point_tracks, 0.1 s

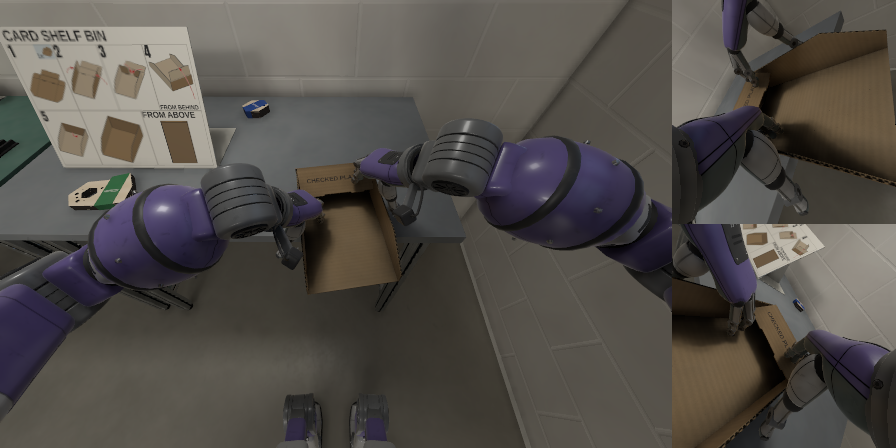R 84 -62 473, 10 37 92, -65 -68 34, 96, tips 15 -12 123, 22 106 124, 5 105 126, -12 107 122. L -74 21 470, -20 51 84, -60 61 -52, 96, tips 16 12 123, 21 -104 125, 3 -106 125, -12 -106 122. Base. Head 0 55. Camera 1276, 0 -58 -82
0: (379.5, 156.8, 0.362)
1: (395.2, 211.5, 0.453)
2: (355.9, 176.8, 0.492)
3: (0.015, -0.012, 0.123)
4: (0.022, 0.106, 0.124)
5: (0.005, 0.105, 0.126)
6: (-0.012, 0.107, 0.122)
10: (305.1, 198.5, 0.369)
11: (279.7, 251.6, 0.440)
12: (317.7, 216.6, 0.500)
13: (0.016, 0.012, 0.123)
14: (0.021, -0.104, 0.125)
15: (0.003, -0.106, 0.125)
16: (-0.012, -0.106, 0.122)
base: (0.000, 0.000, 0.000)
head: (0.000, 0.959)

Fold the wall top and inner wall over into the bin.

0: (378.6, 156.9, 0.366)
1: (395.0, 211.6, 0.455)
2: (355.9, 177.6, 0.497)
4: (0.021, 0.106, 0.124)
5: (0.006, 0.102, 0.126)
6: (-0.013, 0.107, 0.122)
10: (300.3, 183.0, 0.342)
11: (275.7, 240.4, 0.412)
12: (310.5, 211.1, 0.466)
13: (0.015, -0.001, 0.124)
14: (0.021, -0.089, 0.125)
15: (0.004, -0.093, 0.125)
16: (-0.012, -0.093, 0.122)
